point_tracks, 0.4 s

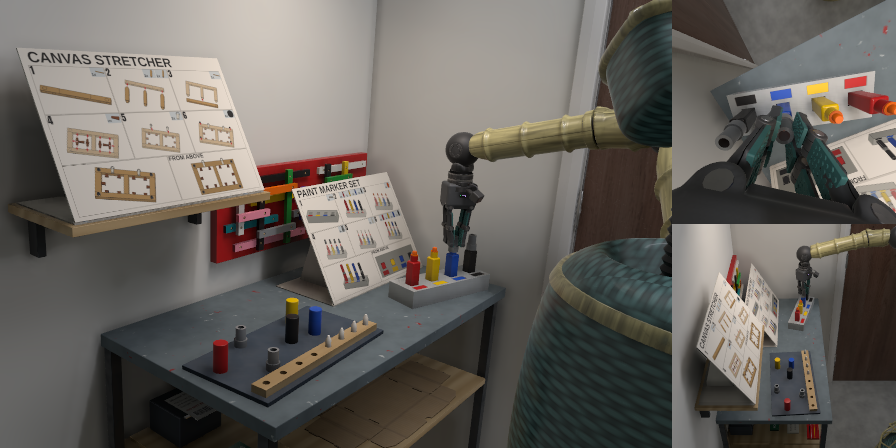R 307 37 1600, -5 97 25, -98 0 -18, 17. Base. Camera 1368, 5 -97 -25
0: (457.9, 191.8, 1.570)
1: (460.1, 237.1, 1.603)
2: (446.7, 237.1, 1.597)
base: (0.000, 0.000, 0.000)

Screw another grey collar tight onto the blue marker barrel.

0: (457.7, 192.0, 1.570)
1: (456.9, 238.0, 1.594)
2: (450.0, 236.5, 1.606)
